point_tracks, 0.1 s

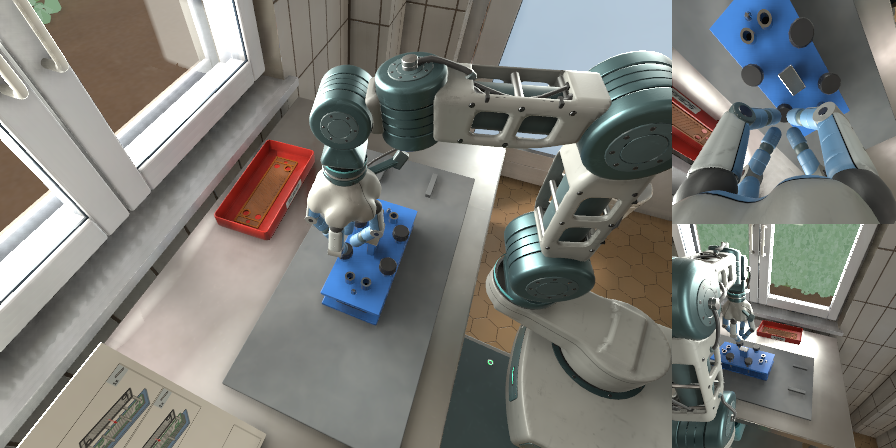R 15 22 625, 2 58 81, -26 79 -56, 18, tips 0 -19 158, 19 0 157, 0 19 157, -19 0 157. Base. Camera 1570, -2 -58 -81
0: (343.5, 189.8, 0.528)
1: (346.4, 227.0, 0.636)
2: (340.8, 245.0, 0.614)
3: (0.000, -0.019, 0.158)
4: (0.019, 0.000, 0.157)
5: (0.000, 0.019, 0.157)
6: (-0.019, 0.000, 0.157)
base: (0.000, 0.000, 0.000)

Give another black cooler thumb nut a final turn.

0: (343.8, 192.0, 0.531)
1: (346.6, 228.5, 0.639)
2: (341.0, 246.7, 0.618)
3: (0.000, -0.019, 0.157)
